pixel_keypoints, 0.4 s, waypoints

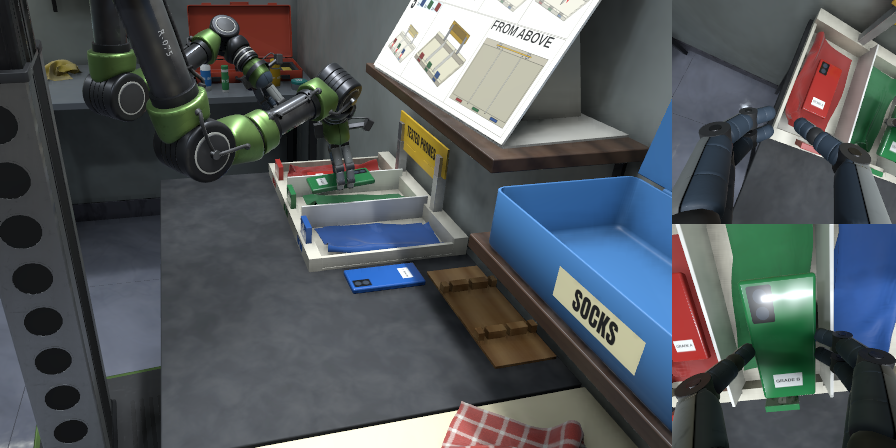R 11 -109 1325, 11 86 49, 23 46 -86, 64, tips 0 -40 145, 12 41 147, -12 41 146. L -144 -286 1503, 45 72 53, 52 27 -81, 21, tips 0 20 145, 12 -18 146, -12 -18 146. Base. Camera 625, 3 -88 -47

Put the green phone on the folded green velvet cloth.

R520368533515432524523449534t500523495i500479497m500479497 L420274500448335498439332502t500500500i500500500m500500500 B500500500
